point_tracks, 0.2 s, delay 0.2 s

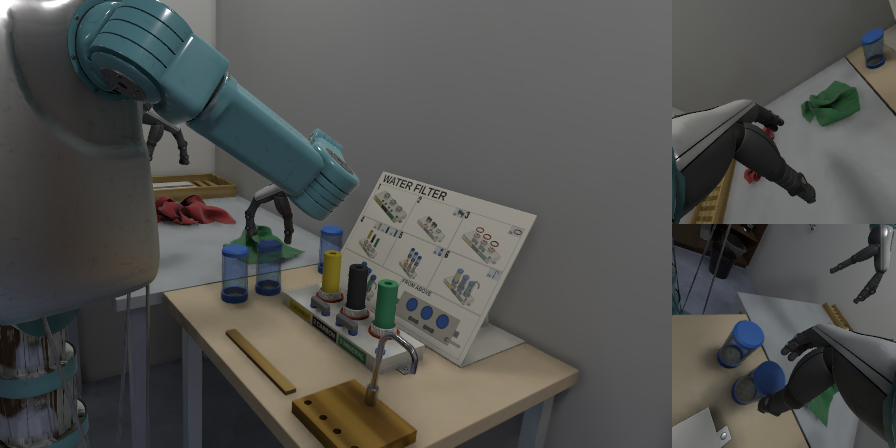R -145 22 1135, -7 96 28, -91 -18 38, 75, tips 15 2 125, 21 91 126, 4 92 126. L -411 -149 1251, -7 96 28, -55 19 -81, 96, tips 15 12 123, 21 -106 124, 4 -106 125. Base. Camera 480, 7 -96 -28
0: (270.6, 179.4, 1.101)
1: (287.5, 237.4, 1.117)
2: (250.1, 229.3, 1.153)
3: (0.015, 0.002, 0.125)
4: (0.021, 0.091, 0.126)
5: (0.004, 0.092, 0.126)
10: (163.6, 110.7, 1.218)
11: (144.2, 163.8, 1.204)
12: (183.5, 159.1, 1.298)
13: (0.015, 0.012, 0.123)
14: (0.021, -0.106, 0.124)
15: (0.004, -0.106, 0.125)
base: (0.000, 0.000, 0.000)

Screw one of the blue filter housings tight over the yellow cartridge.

0: (270.7, 192.8, 1.109)
1: (284.8, 249.6, 1.127)
2: (253.0, 242.4, 1.158)
3: (0.015, 0.009, 0.125)
4: (0.021, 0.085, 0.126)
5: (0.004, 0.083, 0.126)
